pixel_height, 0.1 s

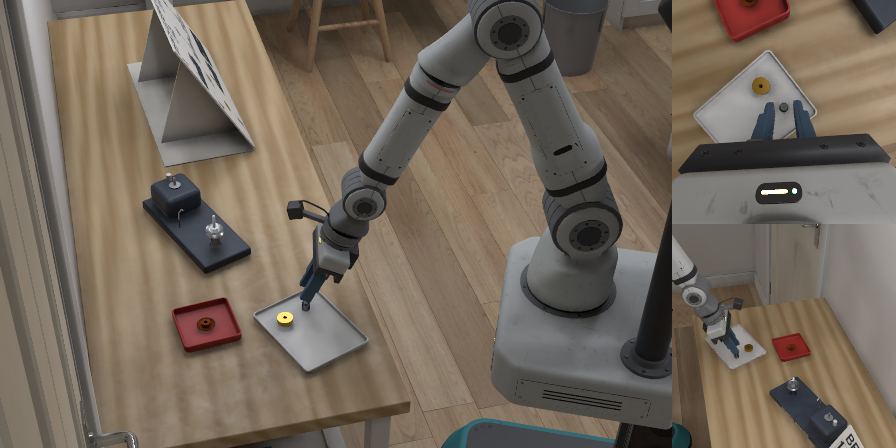R -35 1304 1427, -41 91 -2, -3 0 100, 25. Camera 1356, 1 63 78, 100 -1 0

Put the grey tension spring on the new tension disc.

R306288049500500500500
